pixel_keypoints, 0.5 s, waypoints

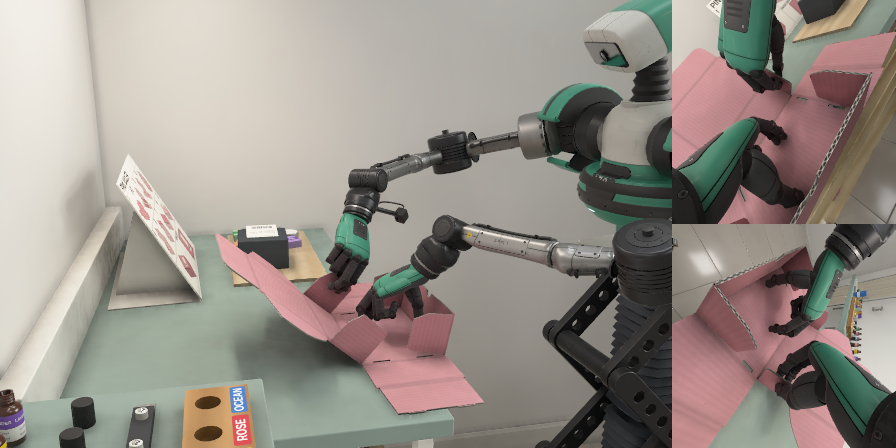R -2 119 1314, -54 81 23, 24 41 -88, 0, tips 16 42 123, 24 56 125, 6 54 124, -10 43 56, -22 42 51. L 105 193 1235, -1 97 25, 97 8 -25, 77, tips 13 1 124, 24 -92 126, 7 -90 125, -10 -40 65, -21 -39 59. Base. Camera 1377, -1 -97 -25

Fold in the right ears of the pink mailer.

R536518502502586503504594503t503519492i498492497m499493497r500500501l500500500 L557576502584671501530663502t502498500i500499500m500496501r500500500l501500500 B500500500
